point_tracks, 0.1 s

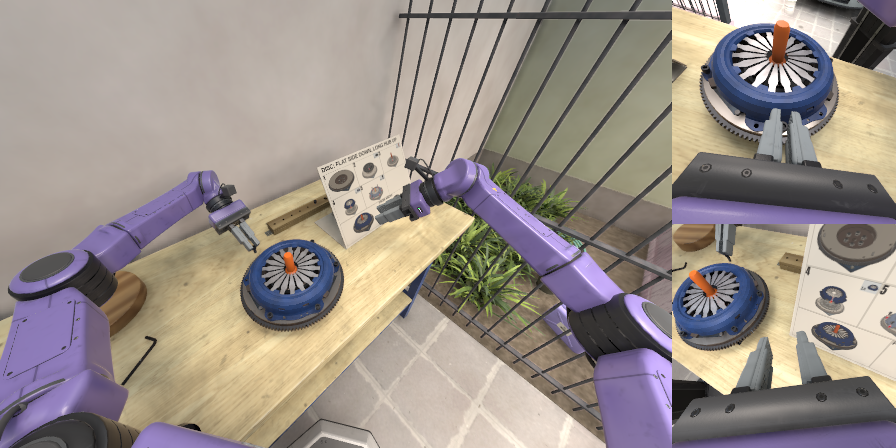R 126 -27 613, -74 34 57, 24 -66 71, 32. L -233 56 620, 63 78 0, -65 52 -56, 11. Base. Camera 1426, 0 -73 -68
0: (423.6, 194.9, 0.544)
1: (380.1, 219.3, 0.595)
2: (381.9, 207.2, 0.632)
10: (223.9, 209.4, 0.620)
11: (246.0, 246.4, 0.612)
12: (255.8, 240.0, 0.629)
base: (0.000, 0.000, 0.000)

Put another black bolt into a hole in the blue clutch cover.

0: (423.7, 194.9, 0.544)
1: (380.2, 219.3, 0.595)
2: (382.0, 207.3, 0.632)
10: (231.2, 207.6, 0.630)
11: (254.9, 242.9, 0.624)
12: (260.8, 238.9, 0.635)
